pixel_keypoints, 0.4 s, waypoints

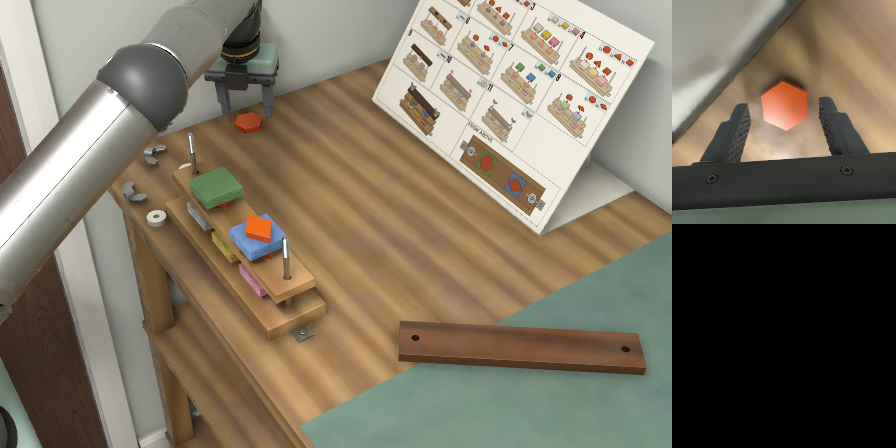R -145 -189 1467, 3 64 77, 99 8 -10, 59. Camera 1662, 0 -76 -65

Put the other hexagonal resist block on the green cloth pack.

R404257509389339508436344508
